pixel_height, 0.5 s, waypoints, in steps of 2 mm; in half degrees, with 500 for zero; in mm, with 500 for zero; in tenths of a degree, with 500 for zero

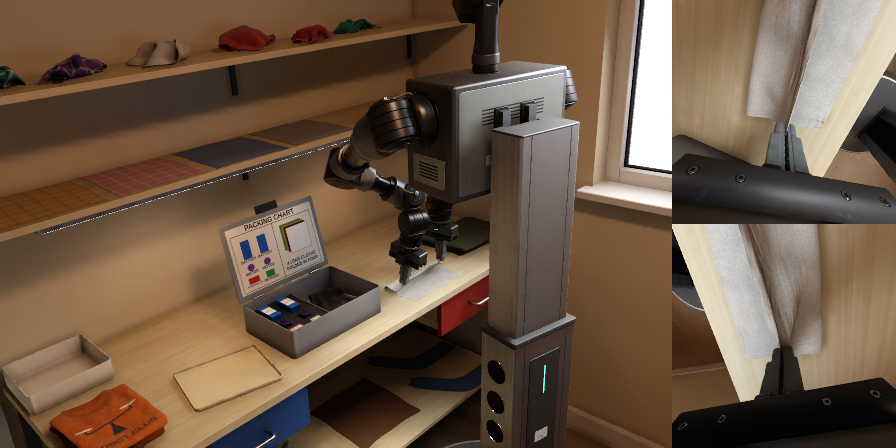R 291 909 1965, 0 100 0, -74 0 67, 2. L 152 909 1807, -15 98 14, 73 20 -66, 2. Base. Camera 1746, -3 36 93, 100 7 0

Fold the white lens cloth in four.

R447267401500499500501 L412292400499500501503 B500500500
